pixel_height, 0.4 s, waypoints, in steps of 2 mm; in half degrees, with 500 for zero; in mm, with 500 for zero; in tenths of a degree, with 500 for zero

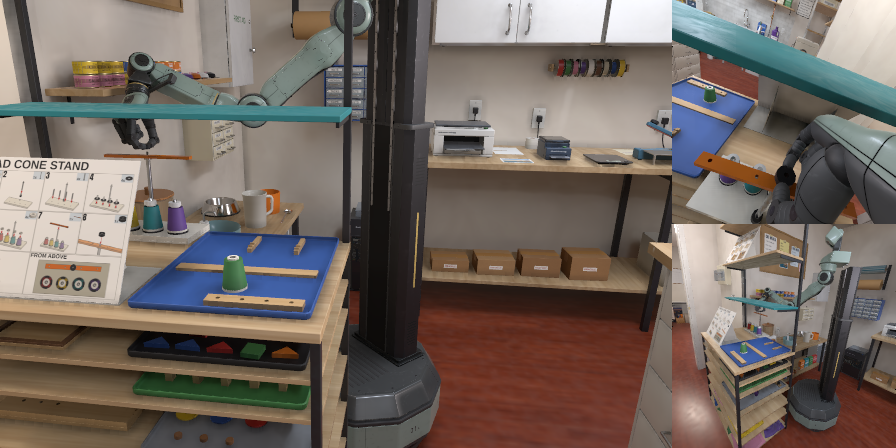R -527 237 1408, 25 97 -7, -26 0 -96, 10, tips 23 35 129, 24 75 130, 8 54 76, -13 51 68. Base. Camera 1327, 0 31 95, 100 0 0

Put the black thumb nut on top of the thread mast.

R145149545500501501490t500505498i501493497m500500500r500499501 B500500500
